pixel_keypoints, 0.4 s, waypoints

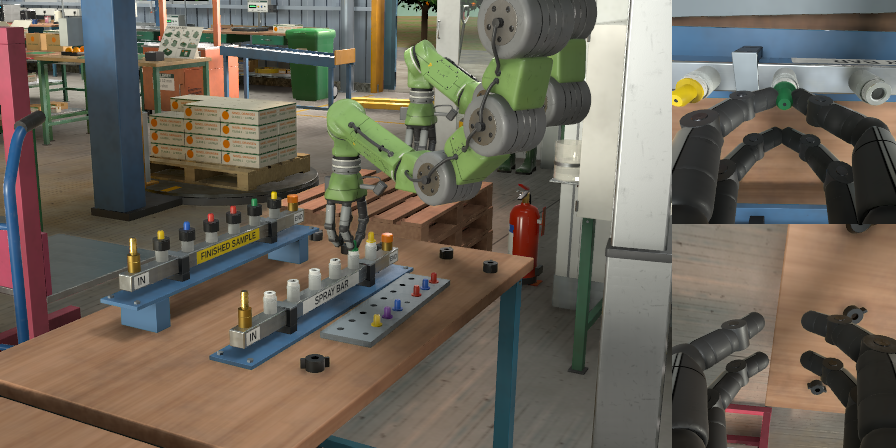R 209 -154 2267, 0 97 26, -35 24 -91, 28, tips 18 -22 147, 18 21 147, -18 21 147, -18 -21 147. L 21 36 1911, 0 97 26, -50 22 -84, 7, tips 18 12 146, 18 -12 146, -18 -7 147, -18 4 147. Base. Camera 633, 0 -97 -26

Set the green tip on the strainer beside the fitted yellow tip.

R584335500585404501579409498t500500500i500500500m500500500r500500500 L509441500505528498513521501t500504500i500496500m500496500r500504501 B500500500
